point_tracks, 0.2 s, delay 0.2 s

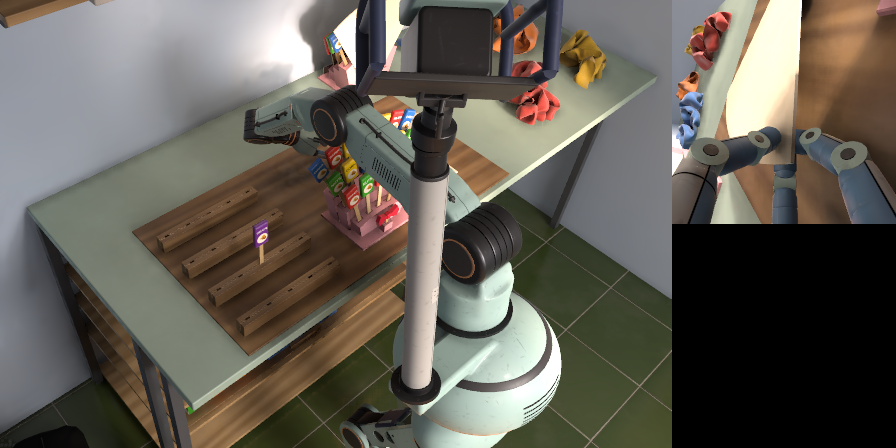R 13 -209 1834, 79 10 60, -48 72 51, 2, tips 0 -11 147, 6 4 147, -7 5 146. Base. Camera 1242, 6 -68 -73
0: (302.5, 135.6, 1.761)
1: (341.8, 140.4, 1.828)
2: (337.8, 146.9, 1.839)
3: (0.000, -0.011, 0.147)
4: (0.006, 0.004, 0.147)
5: (-0.007, 0.005, 0.146)
base: (0.000, 0.000, 0.000)

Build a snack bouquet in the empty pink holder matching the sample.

0: (300.4, 110.1, 1.702)
1: (343.0, 111.7, 1.760)
2: (340.0, 118.0, 1.772)
3: (0.000, -0.003, 0.143)
4: (-0.004, -0.002, 0.140)
5: (0.003, -0.002, 0.140)
